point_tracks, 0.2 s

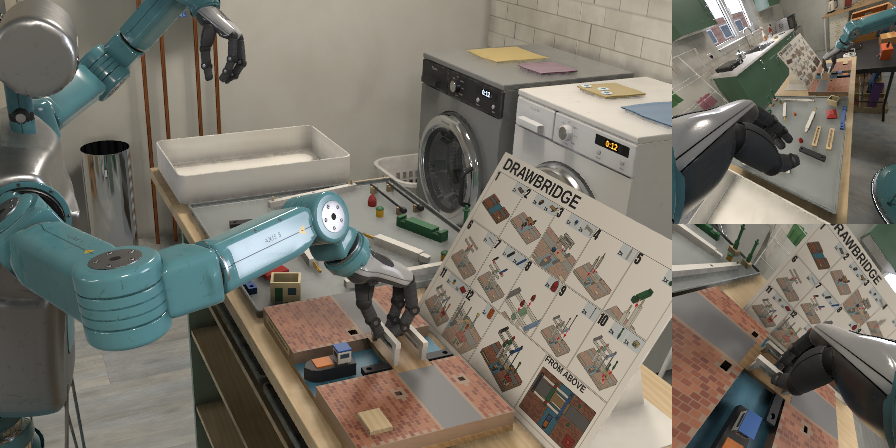R 70 148 1187, 3 91 41, 93 -18 32, 3, tips 15 38 124, 21 55 126, 4 56 125. L -238 -299 1659, -15 99 5, -92 -16 36, 20, tips 15 -30 125, 21 -64 125, 4 -65 126. Base. Camera 673, 1 -92 -39
0: (383.4, 250.9, 1.138)
1: (376.7, 328.1, 1.183)
2: (391.2, 324.7, 1.190)
3: (0.015, 0.038, 0.124)
4: (0.021, 0.055, 0.126)
5: (0.004, 0.056, 0.125)
10: (225.0, 13.5, 1.654)
11: (207.5, 72.5, 1.666)
12: (224.8, 74.4, 1.652)
13: (0.015, -0.030, 0.125)
14: (0.021, -0.064, 0.125)
15: (0.004, -0.065, 0.126)
base: (0.000, 0.000, 0.000)

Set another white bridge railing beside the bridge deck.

0: (383.2, 254.2, 1.140)
1: (377.4, 331.0, 1.186)
2: (390.2, 327.9, 1.192)
3: (0.017, 0.054, 0.117)
4: (0.020, 0.042, 0.121)
5: (0.005, 0.050, 0.122)
10: (224.9, 13.5, 1.654)
11: (207.4, 72.5, 1.666)
12: (224.6, 74.4, 1.652)
